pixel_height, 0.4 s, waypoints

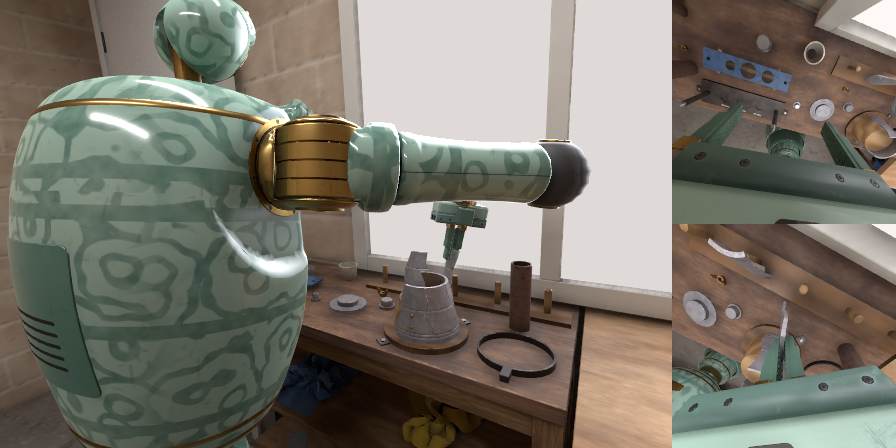R 249 235 754, -20 98 -1, 98 20 1, 6. L -97 89 960, 0 100 0, 84 0 -55, 110. Base. Camera 371, -1 19 98, 100 7 0

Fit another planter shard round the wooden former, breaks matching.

R430253138500554501494 L303192283 B500500500
